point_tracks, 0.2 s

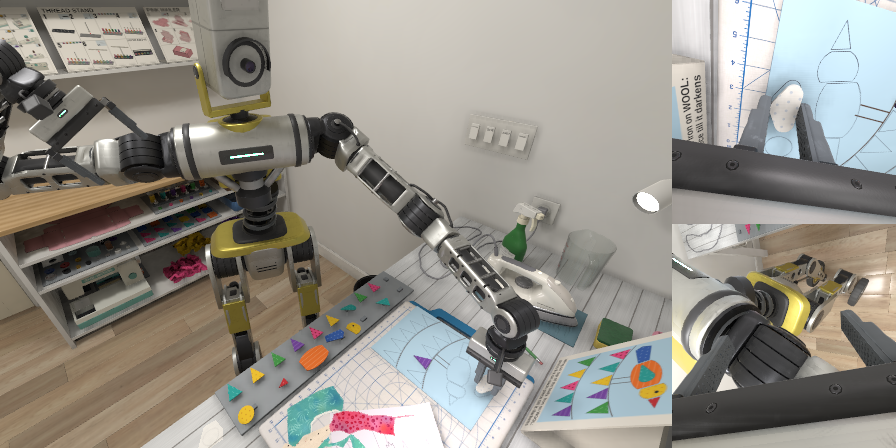R -427 -134 634, 51 56 65, -53 80 -27, 110. L 331 348 705, 1 84 55, -68 -39 62, 27. Base. Camera 1489, -2 -84 -54
0: (52.3, 106.7, 0.556)
1: (141.3, 131.2, 0.652)
2: (94.1, 180.5, 0.616)
10: (501.1, 347.4, 0.639)
11: (476.0, 374.5, 0.719)
12: (497.0, 389.5, 0.690)
base: (0.000, 0.000, 0.000)

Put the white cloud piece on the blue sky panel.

0: (52.2, 106.7, 0.556)
1: (141.2, 131.1, 0.652)
2: (94.1, 180.4, 0.617)
10: (501.2, 347.3, 0.641)
11: (477.8, 375.2, 0.719)
12: (496.6, 388.5, 0.693)
